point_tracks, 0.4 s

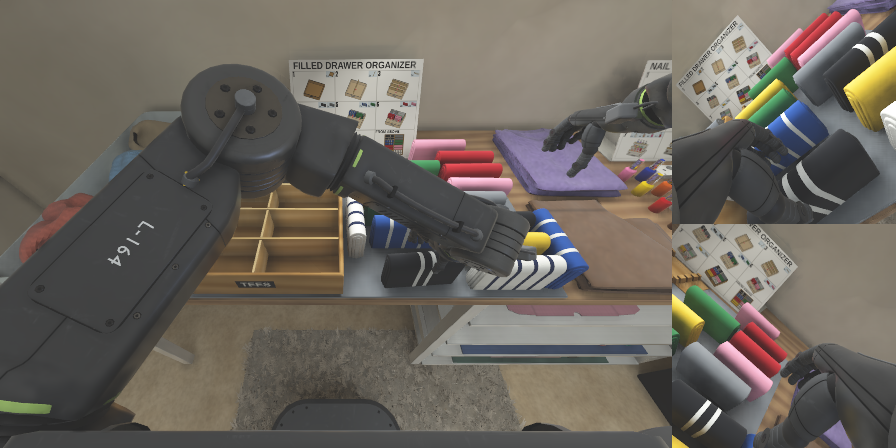R 417 -123 470, 1 64 77, 0 -77 64, 63, tips 12 1 105, 18 77 106, 4 77 106, -10 77 102, -23 78 90. L 188 57 501, 0 64 77, 7 77 -64, 56, tips 12 -5 105, 17 -74 106, 4 -72 106, -11 -73 102, -22 -70 93. Base. Head 0 50. Camera 547, 0 -64 -77
0: (614.6, 89.3, 0.377)
1: (573.2, 171.1, 0.443)
2: (548.0, 144.0, 0.496)
3: (0.012, 0.001, 0.105)
4: (0.018, 0.077, 0.106)
5: (0.004, 0.077, 0.106)
6: (-0.010, 0.077, 0.102)
7: (-0.023, 0.078, 0.090)
10: (451.2, 211.0, 0.409)
11: (435.9, 268.9, 0.477)
12: (424.1, 236.7, 0.525)
13: (0.012, -0.005, 0.105)
14: (0.017, -0.074, 0.106)
15: (0.004, -0.072, 0.106)
16: (-0.011, -0.073, 0.102)
17: (-0.022, -0.070, 0.093)
base: (0.000, 0.000, 0.000)
head: (0.001, 0.879)

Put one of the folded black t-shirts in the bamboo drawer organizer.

0: (614.7, 89.4, 0.377)
1: (573.2, 171.0, 0.443)
2: (548.1, 144.2, 0.496)
3: (0.013, 0.002, 0.105)
4: (0.018, 0.077, 0.105)
7: (-0.023, 0.078, 0.091)
10: (446.0, 220.8, 0.428)
11: (431.2, 272.5, 0.500)
12: (421.8, 245.6, 0.541)
13: (0.012, -0.010, 0.105)
14: (0.018, -0.068, 0.106)
15: (0.004, -0.063, 0.106)
16: (-0.011, -0.065, 0.102)
17: (-0.023, -0.071, 0.092)
